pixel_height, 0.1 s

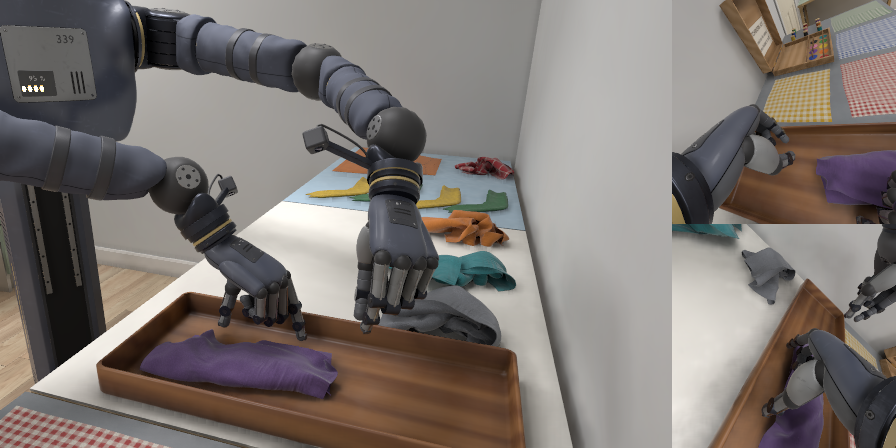R -89 371 597, 0 100 0, 97 0 -24, 69, tips 15 -10 123, 15 104 124, 6 44 74, -10 40 66, -21 39 60. L 42 282 483, -22 97 -12, -21 8 98, 6, tips 15 -32 124, 16 -62 125, 6 -44 75, -10 -40 66, -22 -39 60. Base. Camera 401, 1 34 94, 100 -4 0

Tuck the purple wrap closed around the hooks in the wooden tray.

R260327029500500500501i500500500m500500501r500500500l500500500 L364314119500500500501t500500500i500500500m500500499r500500500l500500500 B500500500
